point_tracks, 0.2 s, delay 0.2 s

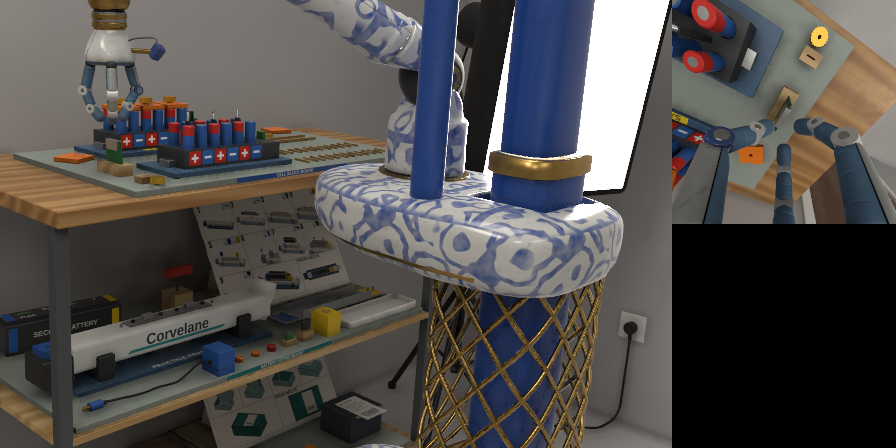R -399 -194 1535, -4 97 25, -69 16 -70, 27, tips 0 -22 146, 19 11 146, -19 11 146. Base. Camera 1186, 5 -97 -24
0: (109.0, 45.1, 1.505)
1: (122.3, 113.0, 1.552)
2: (99.0, 114.7, 1.518)
3: (0.000, -0.022, 0.146)
4: (0.019, 0.011, 0.146)
5: (-0.019, 0.011, 0.146)
base: (0.000, 0.000, 0.000)

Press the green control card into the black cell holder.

0: (109.2, 47.8, 1.505)
1: (122.1, 115.6, 1.552)
2: (98.6, 117.4, 1.519)
5: (-0.018, 0.011, 0.146)
